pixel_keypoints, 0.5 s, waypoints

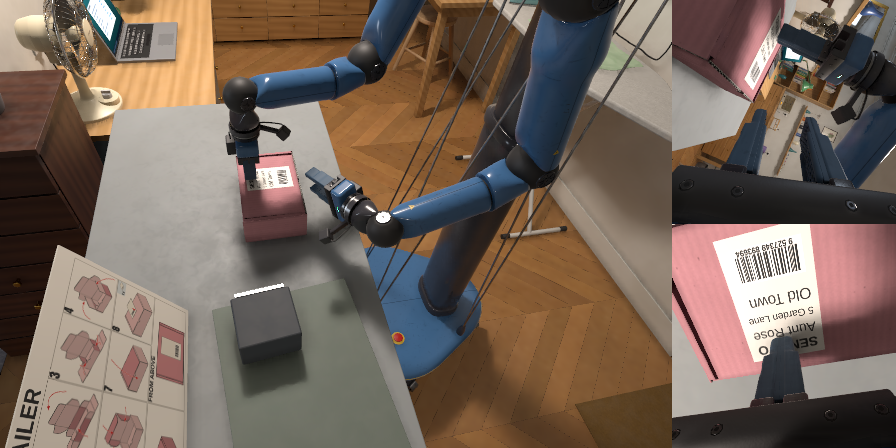R -214 -125 1058, -7 64 76, 21 76 -62, 0. L -48 -100 981, -66 -49 57, -20 -62 -76, 36. Base. Camera 833, 7 -65 -76

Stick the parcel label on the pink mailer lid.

R427367513430420512430428512 L517470485479418482485447488 B500500500
